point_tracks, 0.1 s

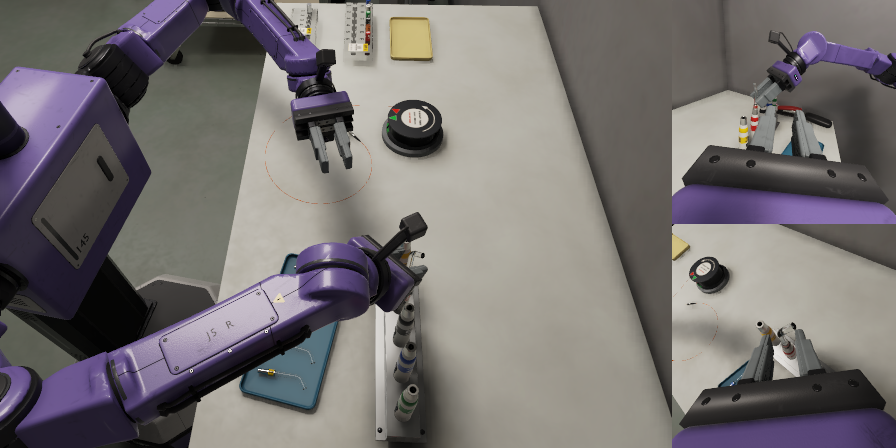R 102 60 703, 51 -2 86, 70 59 -40, 32. L 0 -99 747, 23 82 -53, -97 20 -12, 26. Camera 816, -1 -56 -83
0: (368.0, 273.4, 0.600)
1: (392.0, 253.4, 0.714)
2: (419.3, 276.0, 0.693)
10: (318.2, 105.0, 0.810)
11: (320.2, 161.5, 0.744)
12: (349.2, 156.1, 0.750)

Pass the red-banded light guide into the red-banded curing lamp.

0: (354.0, 280.0, 0.577)
1: (381.1, 258.3, 0.691)
2: (409.0, 281.7, 0.670)
10: (318.0, 105.1, 0.810)
11: (320.1, 161.6, 0.744)
12: (349.0, 156.2, 0.750)
